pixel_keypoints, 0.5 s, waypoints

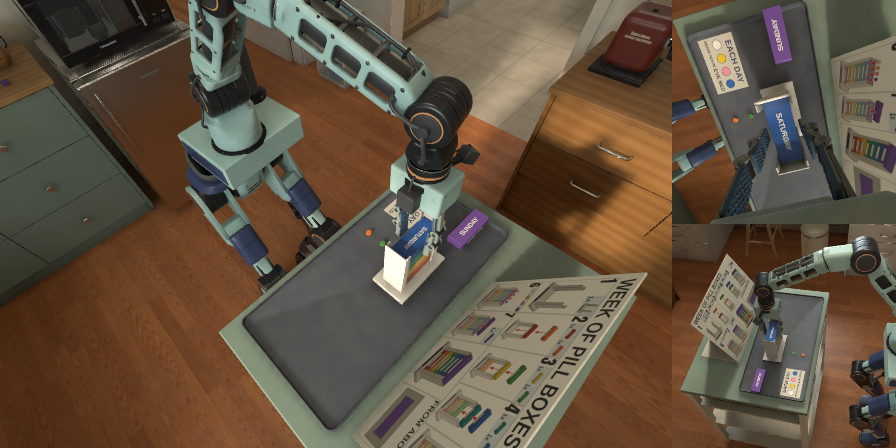R 152 22 660, 9 57 81, 70 55 -46, 53. Camera 717, -9 -57 -82

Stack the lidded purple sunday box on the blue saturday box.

R589442474567491477596521480
